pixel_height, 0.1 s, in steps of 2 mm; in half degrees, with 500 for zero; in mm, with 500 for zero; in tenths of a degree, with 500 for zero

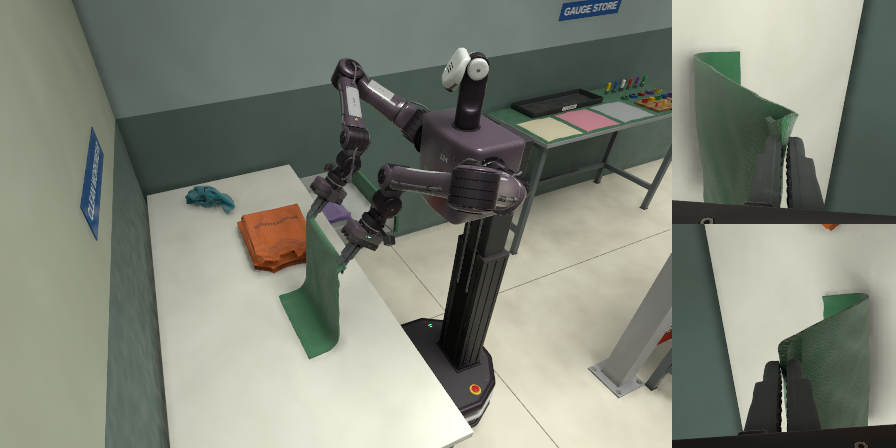R -100 791 1116, -58 77 -24, 71 63 30, 4. L -3 791 883, -59 77 -24, -71 -63 -30, 4. Base. Camera 1921, -2 60 80, 100 3 0

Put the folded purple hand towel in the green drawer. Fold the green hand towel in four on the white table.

R320217552504500492498 L351264552503500491498 B500500500
